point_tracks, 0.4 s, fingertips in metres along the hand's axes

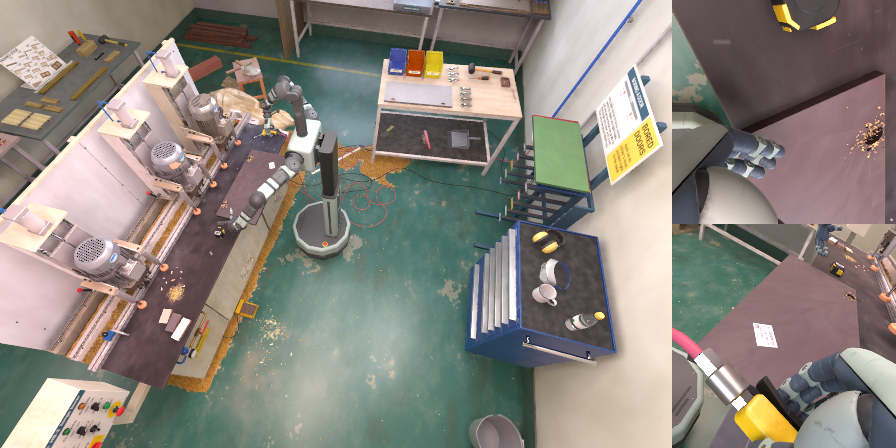R -475 -693 2334, 38 57 73, -40 81 -42, 27, tips 11 20 104, 16 60 105, 3 58 105, -11 58 102. L -667 -71 1990, -29 -80 52, -3 -54 -84, 81, tips 13 11 103, 18 -89 104, 3 -90 106, -10 -90 102. Base. Camera 1803, -2 -50 -87
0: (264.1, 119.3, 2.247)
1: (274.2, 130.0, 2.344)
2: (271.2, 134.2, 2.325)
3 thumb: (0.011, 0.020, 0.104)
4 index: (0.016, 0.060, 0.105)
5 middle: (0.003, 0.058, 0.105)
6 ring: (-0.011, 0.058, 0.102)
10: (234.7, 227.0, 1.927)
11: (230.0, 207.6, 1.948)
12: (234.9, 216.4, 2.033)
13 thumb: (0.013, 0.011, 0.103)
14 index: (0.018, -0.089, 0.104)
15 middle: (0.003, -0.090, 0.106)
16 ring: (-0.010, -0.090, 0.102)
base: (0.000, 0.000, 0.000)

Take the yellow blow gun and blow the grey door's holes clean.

0: (267.2, 115.5, 2.279)
1: (275.0, 126.8, 2.381)
2: (273.4, 129.6, 2.366)
3 thumb: (0.013, 0.059, 0.084)
4 index: (0.017, 0.037, 0.096)
5 middle: (0.004, 0.047, 0.100)
6 ring: (-0.010, 0.051, 0.100)
10: (234.7, 226.9, 1.927)
11: (230.0, 207.5, 1.948)
12: (234.9, 216.3, 2.033)
13 thumb: (0.012, 0.010, 0.104)
14 index: (0.018, -0.089, 0.105)
15 middle: (0.004, -0.090, 0.106)
16 ring: (-0.010, -0.090, 0.103)
